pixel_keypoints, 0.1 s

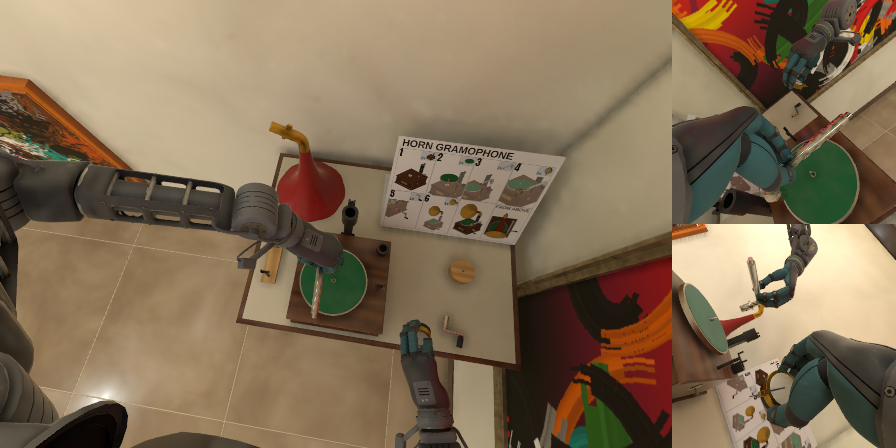R 177 241 674, 27 -49 83, -46 -82 -34, 44, tips 15 16 124, 23 76 125, 6 75 125, -11 42 56. L -34 88 683, -1 36 93, -97 -23 8, 10, tips 16 -35 124, 21 -61 125, 5 -59 125, -12 -57 121. Base. Head 24 69. Camera 939, 0 -36 -93

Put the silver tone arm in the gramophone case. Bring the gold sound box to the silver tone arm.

R556755542569676512558659511t502528493i499485497m500486496r500500500 L512538511505559509514563510t502474488i499514494m500508496r500504499 B500500500
